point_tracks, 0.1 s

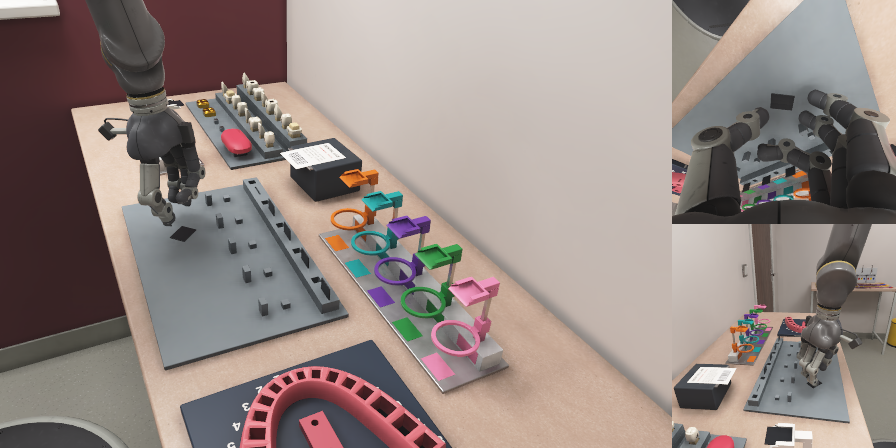R -283 -36 987, 9 85 53, 26 -53 81, 41, tips 0 -33 176, 30 39 179, 0 31 178, -30 -21 141. Base. Camera 1463, 4 -83 -56
0: (157.9, 139.7, 0.924)
1: (166.5, 211.2, 0.963)
2: (183.3, 194.1, 1.012)
3: (0.000, -0.033, 0.176)
4: (0.030, 0.039, 0.179)
5: (0.000, 0.031, 0.178)
6: (-0.030, -0.021, 0.141)
base: (0.000, 0.000, 0.000)

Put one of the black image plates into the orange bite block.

0: (158.2, 139.7, 0.921)
1: (168.6, 211.3, 0.960)
2: (180.6, 193.9, 1.010)
4: (0.030, 0.039, 0.178)
5: (0.000, 0.032, 0.178)
